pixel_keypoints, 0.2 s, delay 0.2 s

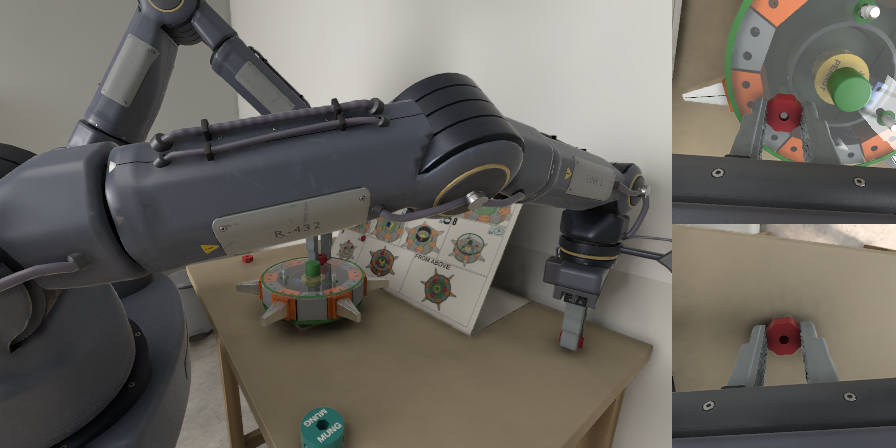R 357 168 474, 1 97 24, -72 17 -68, 26. L -32 64 629, 2 97 24, -64 19 -74, 26. Base. Camera 300, -2 -97 -24

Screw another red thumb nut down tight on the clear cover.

R747552501734660482732668520 L481459500478547526488546474
